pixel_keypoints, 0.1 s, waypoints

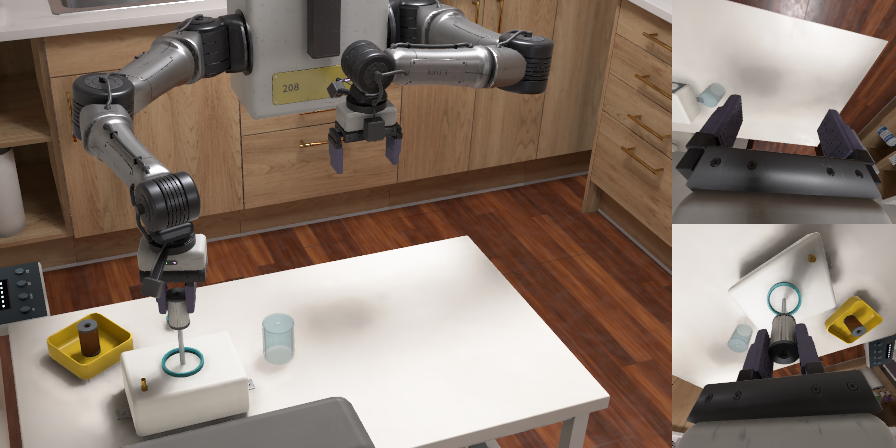R -239 115 1450, -1 85 53, -100 2 -5, 30. L 50 -115 1695, -1 85 53, 94 -17 30, 94. Camera 1064, 1 -85 -53

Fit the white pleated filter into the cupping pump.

R336534509357631509327632509 L529308500
